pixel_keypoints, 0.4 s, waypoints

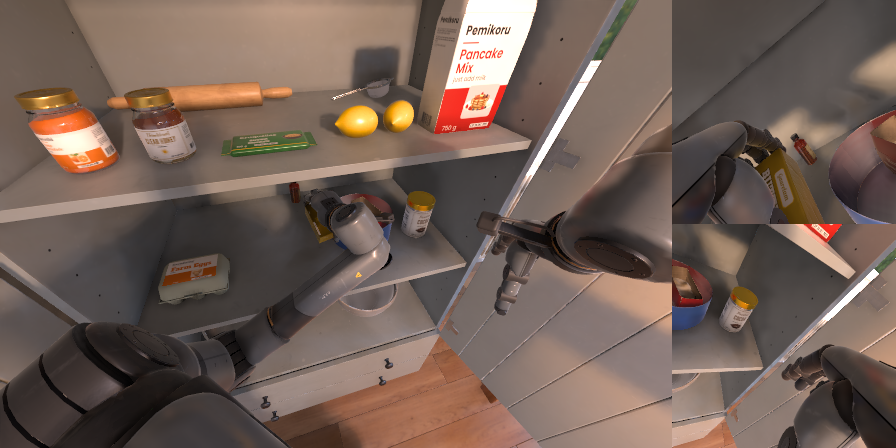R 263 80 384, 0 76 65, 49 -57 66, 96, tips 17 -13 122, 29 106 123, 6 107 125, -18 107 121. L -25 -17 652, -17 38 91, 42 86 -29, 96, tips 17 15 121, 29 -106 123, 6 -101 124, -17 -101 121. Camera 551, 0 -76 -65

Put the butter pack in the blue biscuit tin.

R709486500664618500667540500 L530438532524498530506448520t499491502i500507503m500508500r500503501
